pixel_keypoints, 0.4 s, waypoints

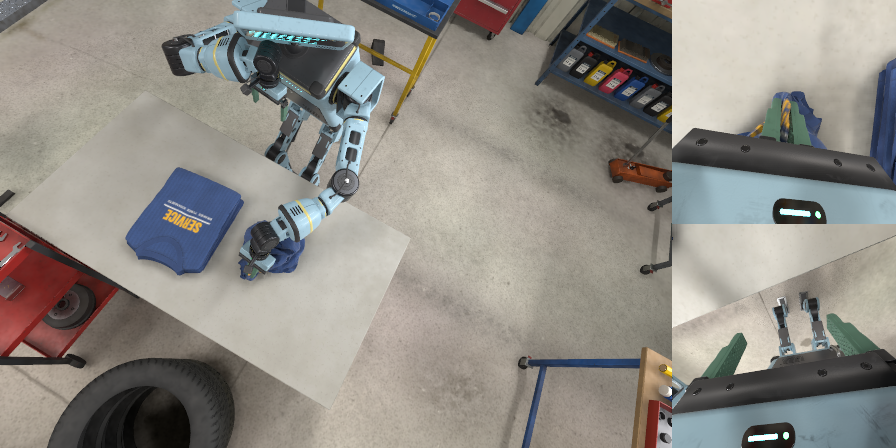R -230 -402 1156, -15 38 91, -80 -59 11, 110. L -298 172 1173, -38 64 67, -81 -58 10, 10. Base. Camera 2043, 15 -38 -91

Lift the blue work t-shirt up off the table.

R432286500 L423537488413566485416571486
